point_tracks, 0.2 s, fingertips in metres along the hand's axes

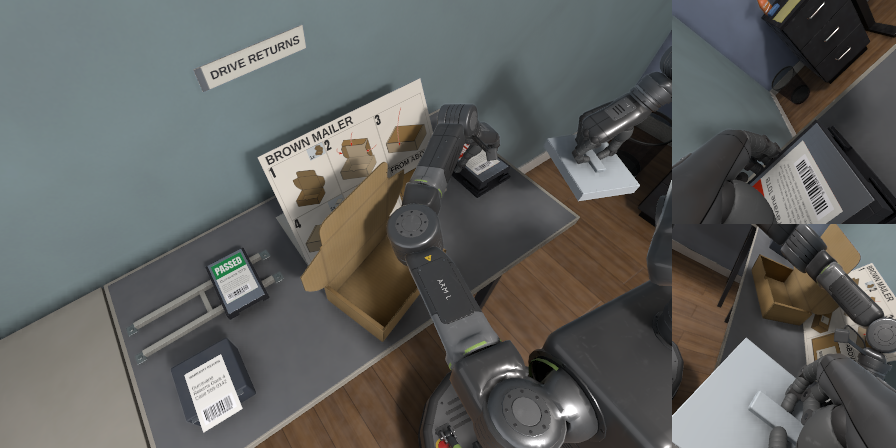R 537 -136 817, 9 56 82, -98 21 -4, 7, tips 19 30 108, 19 59 109, 6 45 63, -10 43 56, -22 42 51. L 373 -174 1030, 5 47 88, -86 48 -20, 96, tips 16 12 123, 21 -100 125, 5 -100 125, -12 -100 122, -28 -93 108. Base. Camera 1644, -8 -56 -82
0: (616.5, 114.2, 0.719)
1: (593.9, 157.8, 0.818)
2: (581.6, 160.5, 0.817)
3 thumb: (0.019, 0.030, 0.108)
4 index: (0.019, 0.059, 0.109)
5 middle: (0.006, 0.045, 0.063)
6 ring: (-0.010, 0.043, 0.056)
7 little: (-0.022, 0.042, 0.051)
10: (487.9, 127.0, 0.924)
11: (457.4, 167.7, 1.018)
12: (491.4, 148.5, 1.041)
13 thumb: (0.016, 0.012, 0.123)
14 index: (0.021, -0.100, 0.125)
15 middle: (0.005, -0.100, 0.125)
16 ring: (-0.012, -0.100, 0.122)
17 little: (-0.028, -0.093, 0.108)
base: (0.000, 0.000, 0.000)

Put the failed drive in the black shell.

0: (616.8, 114.1, 0.718)
1: (592.4, 158.1, 0.817)
2: (583.5, 160.1, 0.816)
3 thumb: (0.020, 0.050, 0.095)
4 index: (0.024, 0.035, 0.087)
7 little: (-0.021, 0.041, 0.051)
10: (487.2, 129.1, 0.929)
11: (459.1, 168.1, 1.025)
12: (488.7, 151.4, 1.045)
13 thumb: (0.013, -0.029, 0.124)
14 index: (0.020, -0.068, 0.126)
15 middle: (0.005, -0.081, 0.125)
16 ring: (-0.011, -0.090, 0.123)
17 little: (-0.028, -0.094, 0.108)
